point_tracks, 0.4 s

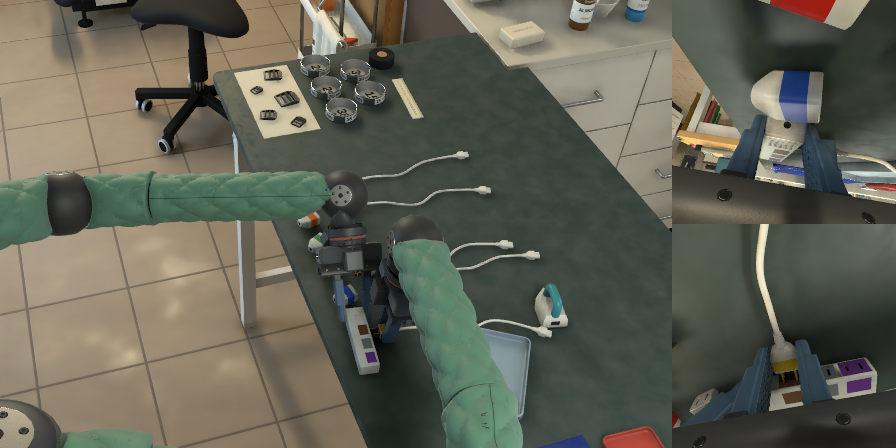R 88 181 1547, -18 73 66, 19 68 -70, 23. L 33 157 1568, 10 99 3, 98 -10 17, 33. Camera 1210, 5 -72 -69
0: (401.6, 279.8, 1.468)
1: (382.8, 318.2, 1.562)
2: (388.6, 337.2, 1.532)
10: (347.3, 244.4, 1.565)
11: (368.7, 310.7, 1.573)
12: (339.0, 314.3, 1.564)

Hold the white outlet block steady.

0: (394.2, 280.8, 1.466)
1: (376.7, 324.2, 1.551)
2: (379.2, 333.1, 1.537)
10: (347.4, 244.4, 1.565)
11: (361.0, 311.5, 1.570)
12: (349.9, 313.1, 1.567)
